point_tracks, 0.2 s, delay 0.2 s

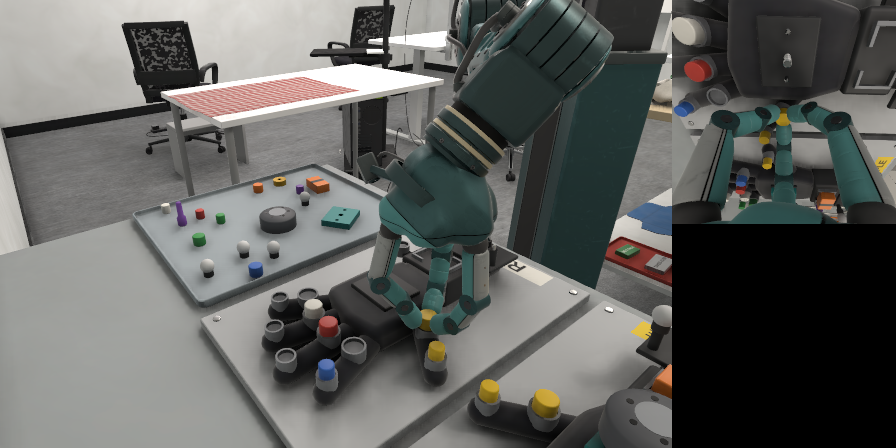R 88 84 426, 2 89 45, 99 -7 10, 9, tips 0 -14 151, 11 6 150, -11 7 150. Base. Camera 332, -3 -88 -47
0: (438.9, 195.2, 0.372)
1: (412.5, 313.3, 0.425)
2: (442.8, 310.6, 0.428)
3: (0.000, -0.014, 0.151)
4: (0.011, 0.006, 0.150)
5: (-0.011, 0.007, 0.150)
base: (0.000, 0.000, 0.000)

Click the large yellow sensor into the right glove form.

0: (437.2, 199.2, 0.371)
1: (390.2, 317.6, 0.424)
2: (462.9, 310.3, 0.431)
3: (0.000, 0.026, 0.118)
4: (-0.034, -0.020, 0.098)
5: (0.031, -0.019, 0.100)
